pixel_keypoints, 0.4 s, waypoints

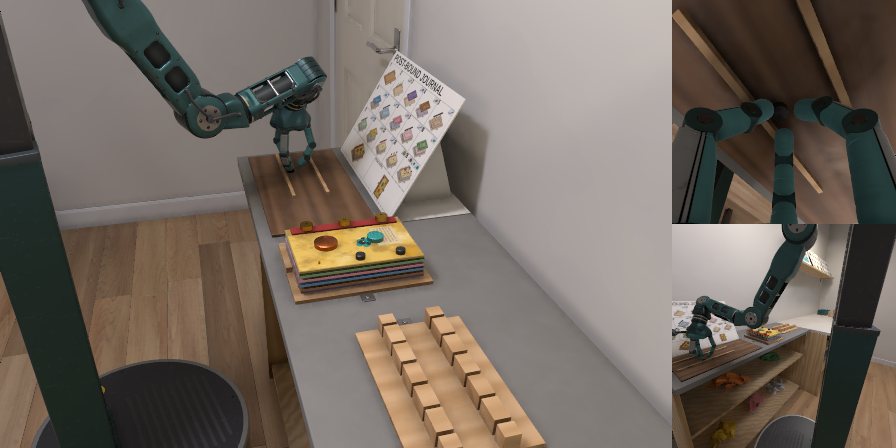R -109 -156 1488, 0 87 49, 69 35 -63, 23, tips 0 -20 152, 17 10 152, -17 10 152. Base. Camera 630, 0 -87 -49

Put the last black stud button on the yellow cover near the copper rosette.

R454344504449408505462416502t500500500i500500500m500500500 B500500500
